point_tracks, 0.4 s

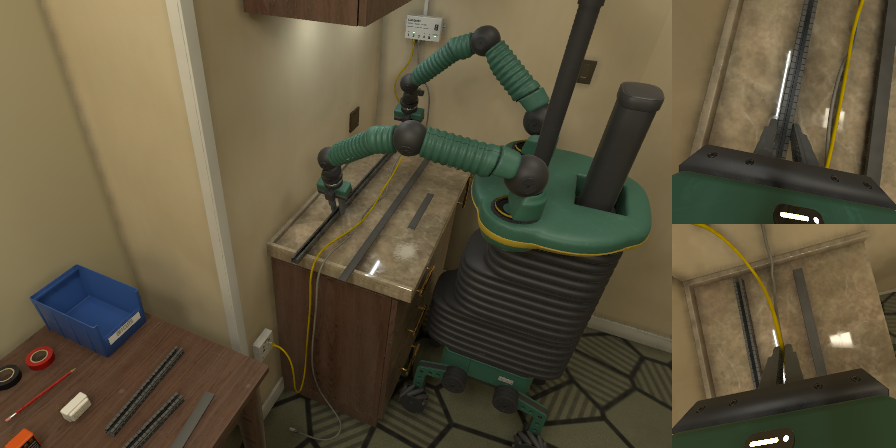R 303 -360 1888, 11 62 78, 90 27 -34, 6. L 9 -53 1629, 12 58 80, 89 29 -34, 24. Base. Camera 999, 1 -80 -60
0: (408.1, 113.2, 1.795)
1: (404.7, 135.9, 1.893)
2: (410.7, 137.1, 1.884)
10: (333.3, 186.5, 1.532)
11: (343.0, 209.9, 1.621)
12: (332.0, 206.5, 1.636)
base: (0.000, 0.000, 0.000)

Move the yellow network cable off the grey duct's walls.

0: (400.5, 129.0, 1.820)
1: (398.1, 150.7, 1.917)
2: (402.6, 151.7, 1.910)
10: (333.4, 186.5, 1.532)
11: (341.8, 209.4, 1.623)
12: (333.2, 206.8, 1.635)
